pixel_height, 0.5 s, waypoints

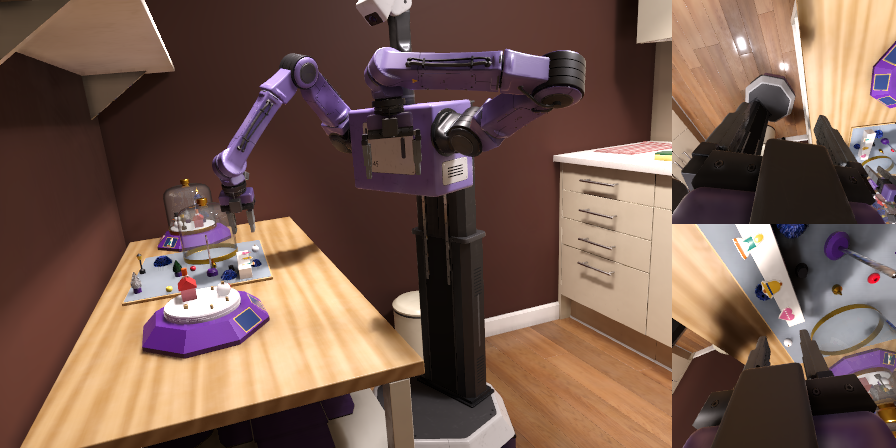R -314 334 1391, -1 96 29, -100 0 -2, 44. L 110 155 1037, 0 100 0, -99 0 11, 94. Base. Camera 459, -3 24 97, 99 10 0

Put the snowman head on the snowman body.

R249221132504587498500 L392170303 B500500500
